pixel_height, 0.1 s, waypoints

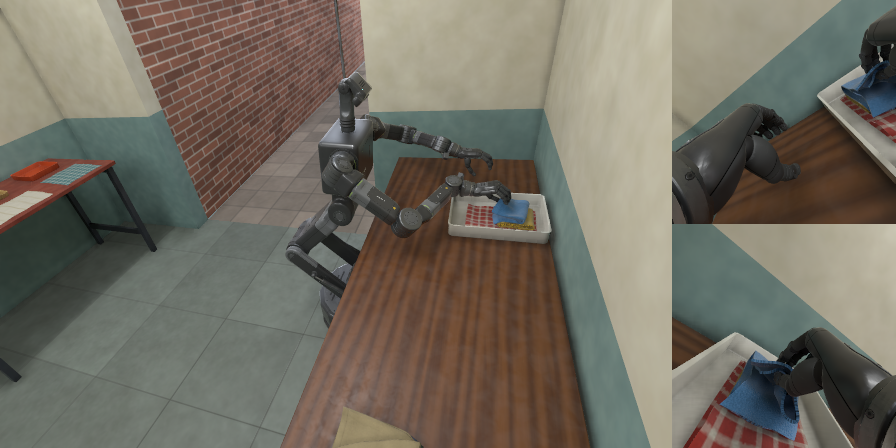R 589 892 1289, 67 72 -18, 68 -70 -22, 6, tips 15 36 124, 21 57 125, 4 57 126, -13 52 122, -28 54 109. L 568 873 1521, 46 87 -20, -82 50 27, 59, tips 15 -10 125, 21 -84 126, 4 -84 126, -13 -84 122, -27 -86 109. Base. Camera 986, -8 58 81, 99 13 0

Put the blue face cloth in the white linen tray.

R502201079500500500499t500501500i500499499m500500500r500501500l500501500 L481169112500500500501t500499500i500500500m500500500r500501500 B501500500
